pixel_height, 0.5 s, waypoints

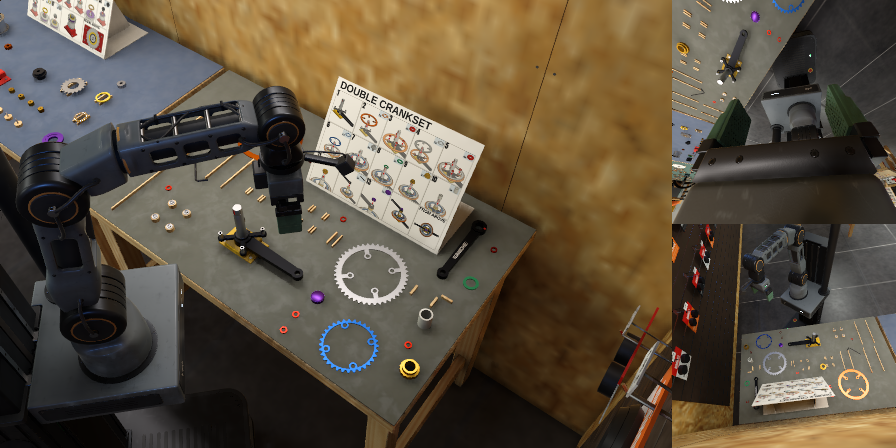R -85 803 698, 0 100 0, 16 0 -99, 94. Base. Camera 1273, 0 78 63, 100 0 0

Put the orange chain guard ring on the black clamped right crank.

R286202470 B535506683
